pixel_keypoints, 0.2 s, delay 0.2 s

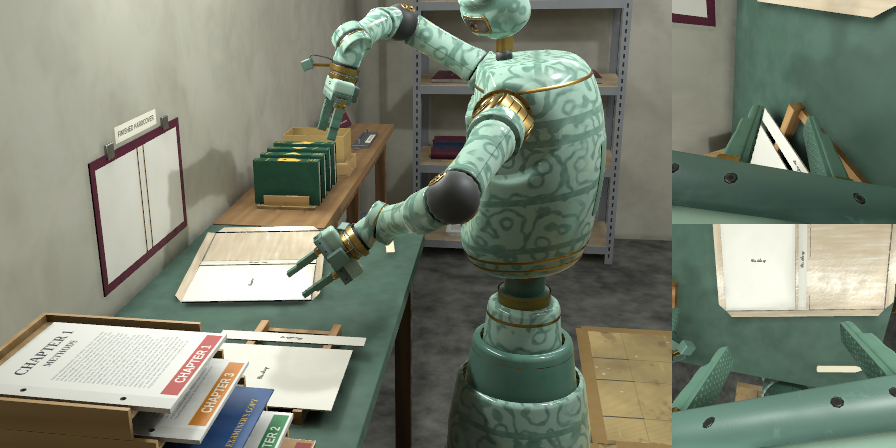R -20 -218 1979, -27 93 24, -18 -30 94, 110. L -73 119 1752, -81 58 8, 58 79 17, 43. Base. Camera 749, -3 -95 -31

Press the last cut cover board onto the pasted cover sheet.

R504284500 L536559444492629445473578443 B500500500
